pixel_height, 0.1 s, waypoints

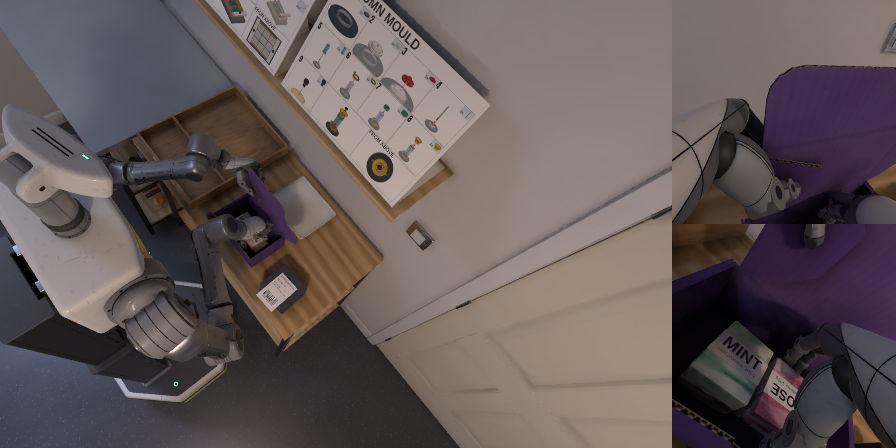R -34 1357 536, 9 99 -11, 76 0 65, 76, tips 11 3 134, 25 95 135, 7 95 135, -11 46 60. L -35 1236 658, 41 74 -53, -79 0 -61, 2, tips 16 -32 133, 25 -51 135, 7 -51 133, -11 -47 60. Base. Camera 1400, 17 90 40, 98 -19 0

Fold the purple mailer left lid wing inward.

R254234063501499500499t500502500i500502500m500500500r500497507 L257190162500500500498t498462483i495517492m498515490r500500500 B500500500
